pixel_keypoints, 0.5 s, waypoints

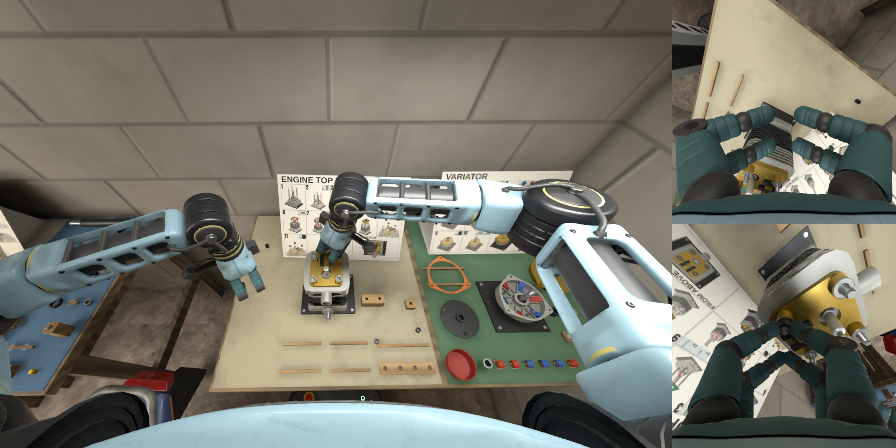R -7 68 593, -14 53 83, -56 65 -51, 6, tips 19 -10 130, 19 12 131, -19 5 128, -19 -4 128. L -206 131 534, 0 62 78, -51 -68 54, 16, tips 19 16 109, 19 -16 109, -19 -16 109, -19 16 109. Base. Head 0 52. Camera 1527, 0 -62 -79

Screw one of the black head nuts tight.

R503501499502531499496536513t500529482i500459467m500466473r500533472 L395540500412573496416587503t500499500i500501500m500500500r500500500 B500500500
